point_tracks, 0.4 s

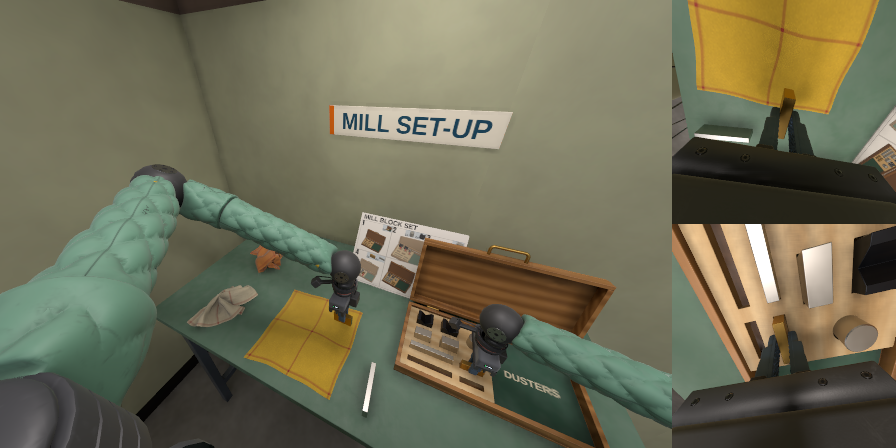R 401 416 654, 0 85 53, 42 -49 77, 14. L 24 291 715, 0 84 54, 42 -49 77, 14. Base. Head 22 32. Camera 1610, 0 -84 -54
0: (487.0, 342.5, 0.590)
1: (472.5, 371.3, 0.641)
2: (471.9, 360.0, 0.667)
10: (343.1, 288.2, 0.651)
11: (344.5, 309.9, 0.728)
12: (340.4, 318.3, 0.702)
base: (0.000, 0.000, 0.000)
head: (0.384, 0.558)

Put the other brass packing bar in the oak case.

0: (486.4, 343.7, 0.592)
1: (472.0, 369.9, 0.649)
2: (471.7, 363.2, 0.664)
10: (343.1, 288.0, 0.650)
11: (343.8, 311.4, 0.722)
12: (341.3, 316.4, 0.707)
